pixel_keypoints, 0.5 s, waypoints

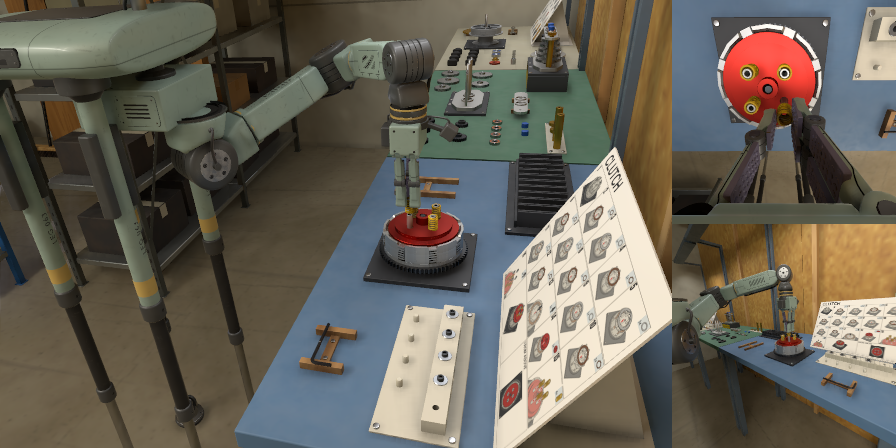R 138 -55 1005, 8 87 48, -30 48 -82, 17. Base. Camera 605, -8 -87 -49

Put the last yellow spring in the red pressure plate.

R570384513573467510570478515 B500500500
